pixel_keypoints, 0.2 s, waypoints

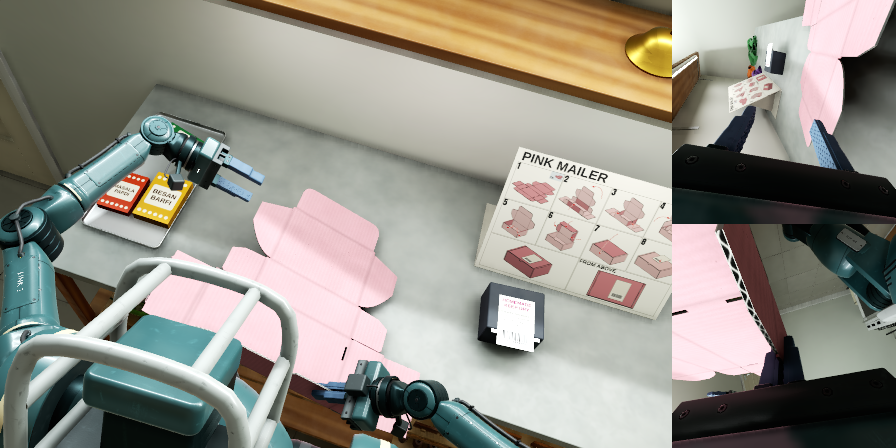R -28 306 1077, -84 9 53, -30 74 -60, 3. L -171 -74 1187, 86 46 23, -43 38 82, 70. Base. Camera 1186, 7 -54 -84

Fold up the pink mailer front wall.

R541754501485741499482754502 L361403505410457496420435513 B500500500
